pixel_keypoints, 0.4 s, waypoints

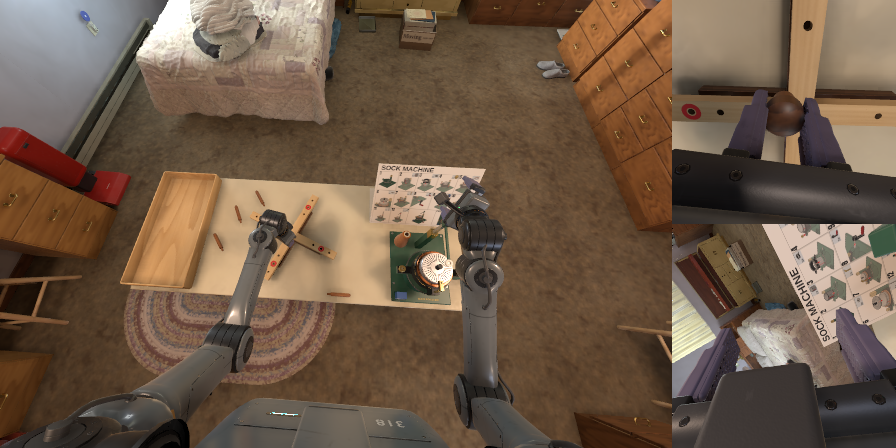R 350 -81 654, 21 -51 84, -34 76 55, 94. L -201 68 925, 1 36 93, -81 -55 22, 32. Base. Camera 1013, 0 -36 -93

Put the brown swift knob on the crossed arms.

R630486500 L445498509449513503453513514 B500500500
